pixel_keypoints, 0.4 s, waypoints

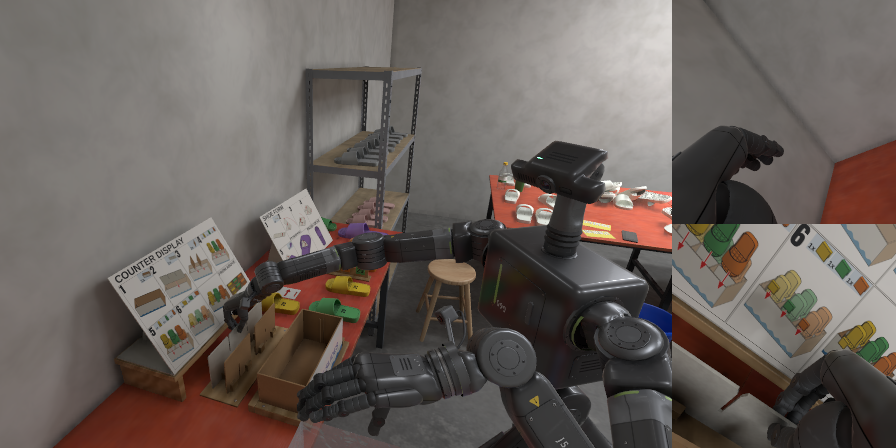R -298 316 1157, -4 92 40, -95 -17 28, 0, tips 15 41 124, 21 55 124, 4 55 123, -10 40 66, -22 39 60. L 7 257 518, -58 77 27, 81 51 30, 96, tips 15 12 123, 21 -106 124, 4 -106 125, -13 -107 122, -28 -104 102. Base. Camera 867, 2 -92 -40

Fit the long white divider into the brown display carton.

R399603499t502516493i500493497m500494497r500500499l500500500 L559692500 B500500500
